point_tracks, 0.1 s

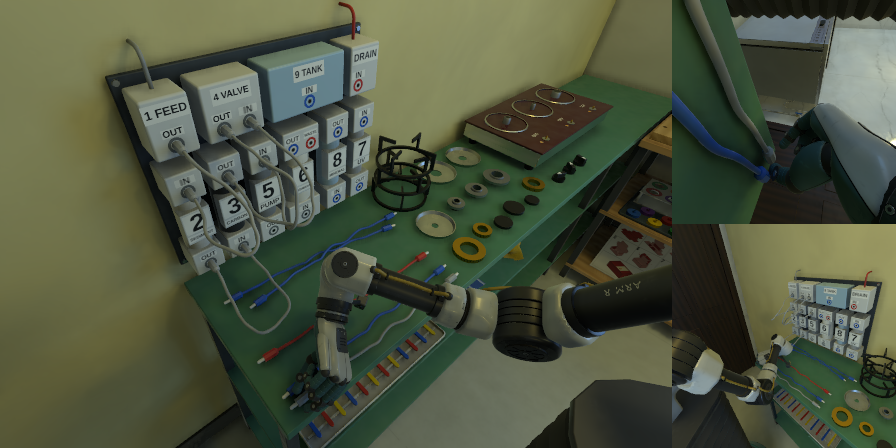R -55 301 644, -66 75 9, 56 56 -61, 11, tips 15 28 124, 15 66 125, 6 44 74, -10 40 66, -22 39 60. Base. Camera 1481, 1 -74 -67
0: (349.0, 346.2, 0.633)
1: (299.0, 388.0, 0.654)
2: (308.1, 403.3, 0.634)
3: (0.015, 0.028, 0.124)
4: (0.015, 0.066, 0.125)
5: (0.006, 0.044, 0.074)
6: (-0.010, 0.040, 0.066)
7: (-0.022, 0.039, 0.060)
base: (0.000, 0.000, 0.000)

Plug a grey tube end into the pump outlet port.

0: (349.0, 347.5, 0.636)
1: (299.1, 389.0, 0.656)
2: (308.2, 404.3, 0.637)
5: (0.006, 0.043, 0.074)
7: (-0.021, 0.039, 0.060)
